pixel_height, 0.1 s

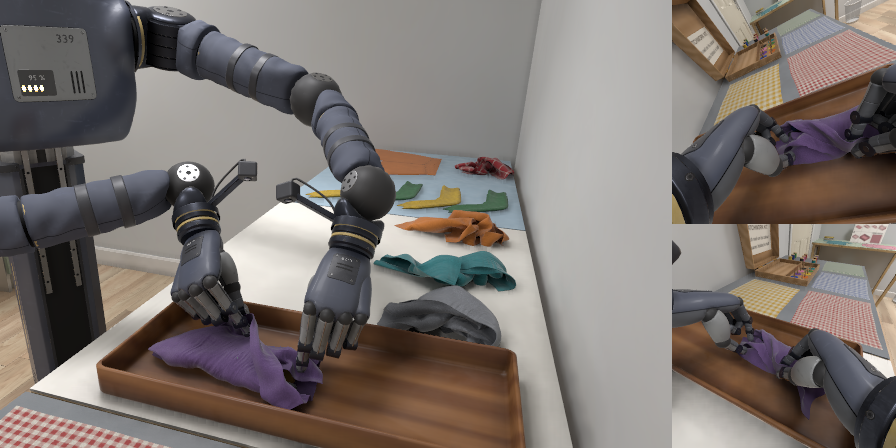R -108 353 572, 55 83 -12, -17 -3 -98, 0, tips 12 44 125, 16 54 126, 6 45 63, -10 43 56, -22 42 51. L -25 361 517, -25 97 -4, 11 7 99, 8, tips 15 -31 124, 16 -63 125, 6 -44 74, -10 -40 66, -21 -39 60. Base. Camera 401, 1 34 94, 100 -4 0

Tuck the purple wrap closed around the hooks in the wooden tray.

Rt504522492i504480491m500500500r499499500l501500500 L305355038500500500497t501496499i501503500m500500499r500500500l500500499 B500500500
